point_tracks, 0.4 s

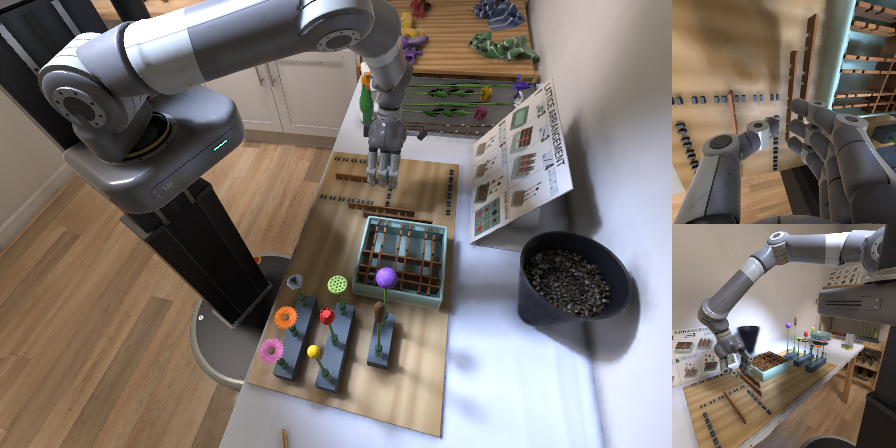R 141 -135 971, 2 79 61, -27 59 -76, 12, tips 0 -19 176, 30 17 178, 0 17 178, -30 17 178. Base. Camera 835, -10 -59 -80
0: (386.4, 137.3, 0.898)
1: (384.2, 173.8, 0.983)
2: (382.4, 179.2, 0.959)
3: (0.000, -0.019, 0.176)
4: (0.030, 0.017, 0.178)
5: (0.000, 0.017, 0.178)
6: (-0.030, 0.017, 0.178)
base: (0.000, 0.000, 0.000)

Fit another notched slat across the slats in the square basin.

0: (377.9, 128.5, 0.961)
1: (376.9, 162.7, 1.049)
2: (375.0, 167.9, 1.025)
3: (0.000, -0.019, 0.175)
